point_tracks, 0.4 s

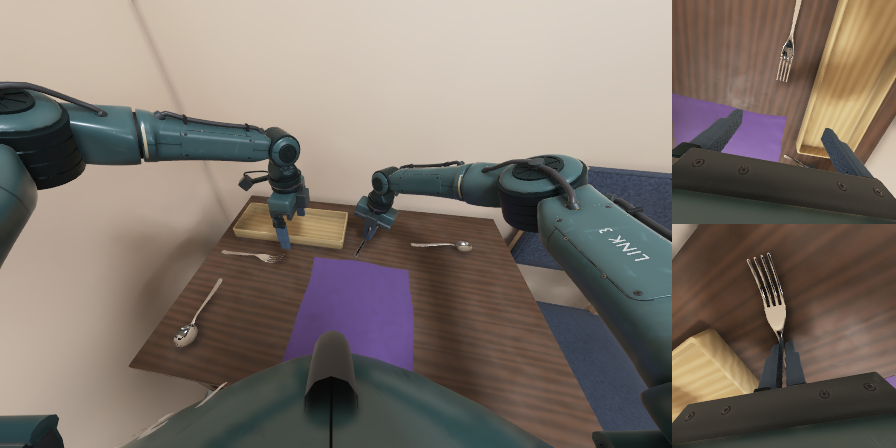R 101 33 709, -12 67 73, 87 42 -24, 7. L -107 7 567, 0 73 68, 18 -67 72, 110. Base. Camera 1329, 0 -73 -69
0: (376.9, 205.7, 0.621)
1: (363.3, 231.5, 0.712)
2: (370.9, 235.2, 0.705)
10: (285.7, 185.7, 0.485)
11: (300.4, 209.7, 0.614)
12: (283.8, 244.8, 0.520)
base: (0.000, 0.000, 0.000)

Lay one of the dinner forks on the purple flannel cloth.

0: (378.9, 197.8, 0.592)
1: (365.3, 226.1, 0.682)
2: (371.4, 229.0, 0.677)
10: (285.7, 185.8, 0.485)
11: (300.4, 209.8, 0.614)
12: (283.8, 244.9, 0.520)
